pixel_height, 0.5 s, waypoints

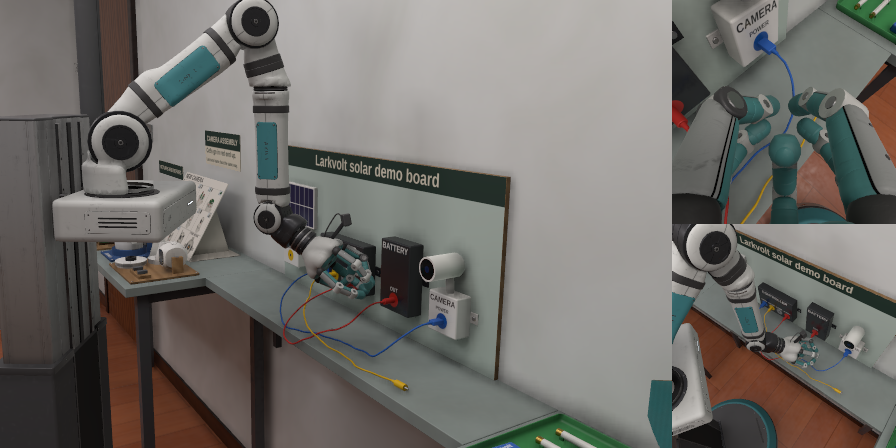R 62 401 1339, 78 57 -25, -61 64 -47, 25, tips 0 -20 146, 19 -6 147, 12 16 147, 13 -17 93, -20 -7 146. Base. Camera 567, 0 19 98, 100 -1 0

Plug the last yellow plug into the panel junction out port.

R379325114505523500499i500500500m500500500r500500500l499500500 B500500500
